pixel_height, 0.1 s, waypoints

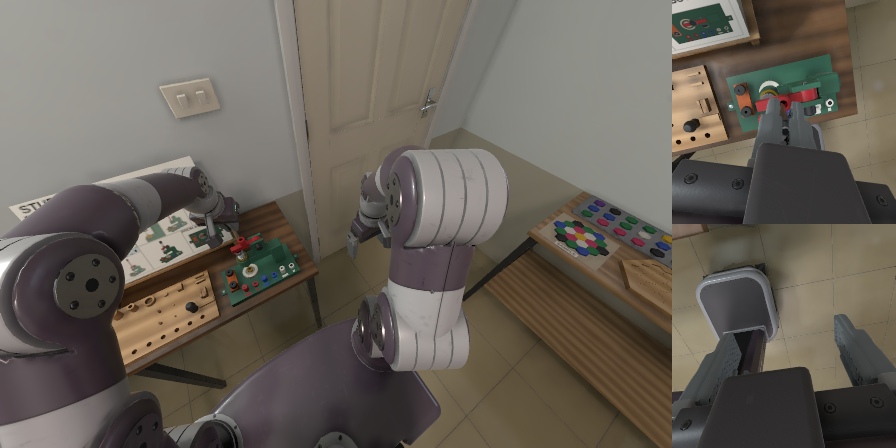R 91 546 369, 0 100 0, 86 0 52, 94. L -293 487 395, -5 94 33, 99 0 15, 10. Base. Camera 741, 0 77 64, 100 0 0

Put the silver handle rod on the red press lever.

R366244195 L232224254500501499490 B500499500
